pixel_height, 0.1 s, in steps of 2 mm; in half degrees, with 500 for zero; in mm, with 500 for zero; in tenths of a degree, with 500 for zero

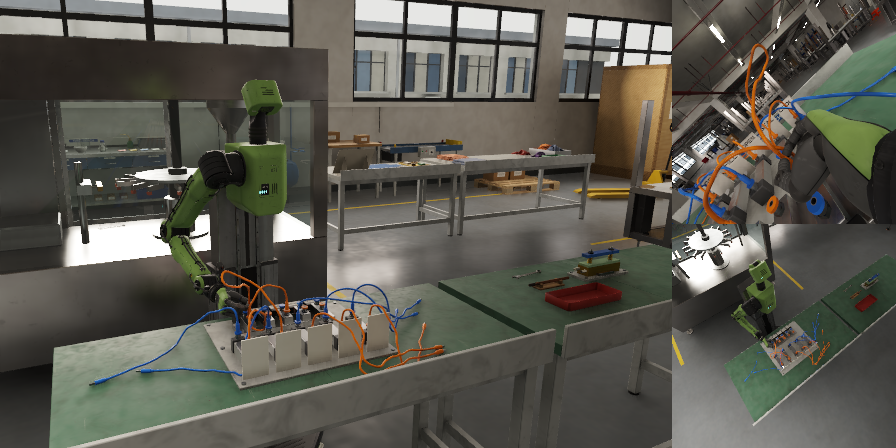R -261 678 1606, 97 21 -16, -16 0 -99, 0, tips 18 37 106, 19 55 107, 7 43 69, -10 40 63. Base. Camera 1629, 0 24 97, 100 -1 0

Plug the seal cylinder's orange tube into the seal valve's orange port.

R251307476500500500509t499491503i498510501m499500505r500500503 B500500500
